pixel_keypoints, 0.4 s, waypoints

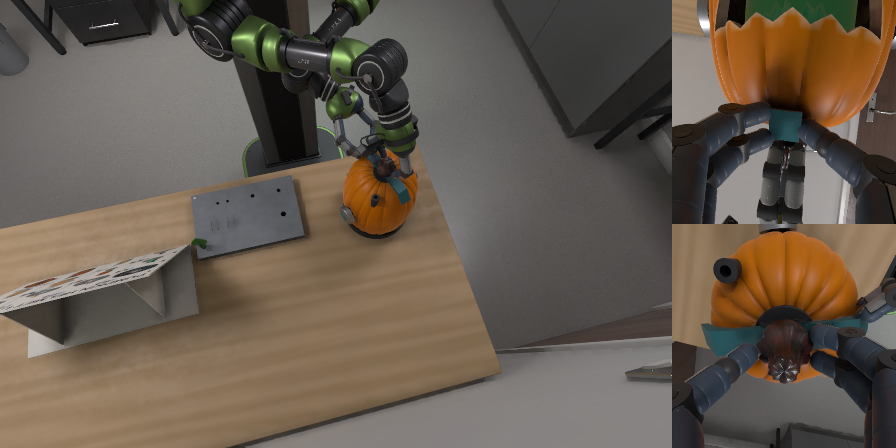R 114 -132 804, -1 36 93, -58 -76 29, 39, tips 0 -29 145, 12 28 146, -12 27 146. L 68 -179 862, 43 90 2, 89 -42 16, 18, tips 0 19 145, 12 -18 146, -12 -15 146. Base. Camera 959, 1 -36 -93

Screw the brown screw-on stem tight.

R558363503548426502552396503t500501500i500496500m500498500 L506318500531384499523390502t500489496i500512495m500506498 B500500500
